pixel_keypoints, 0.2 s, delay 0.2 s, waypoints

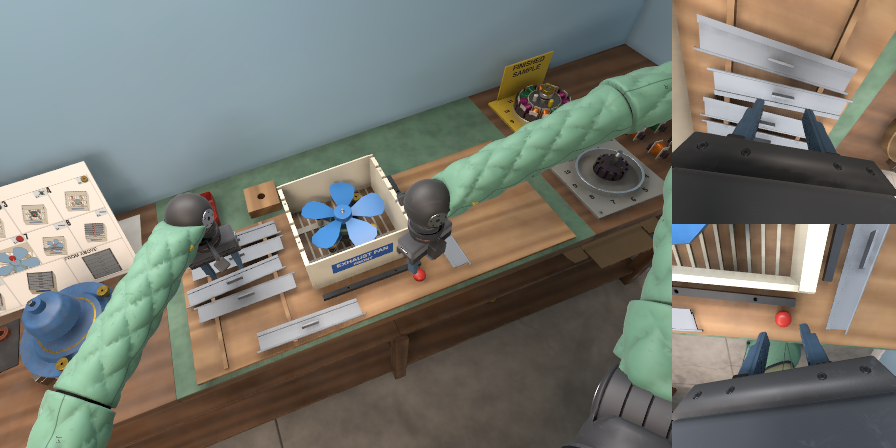R 191 83 899, 12 58 81, 78 -55 28, 43. L -256 103 937, 11 57 81, -92 38 -14, 54. Base. Camera 879, -11 -58 -81

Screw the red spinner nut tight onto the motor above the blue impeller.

R586525539 L371523500 B500500500
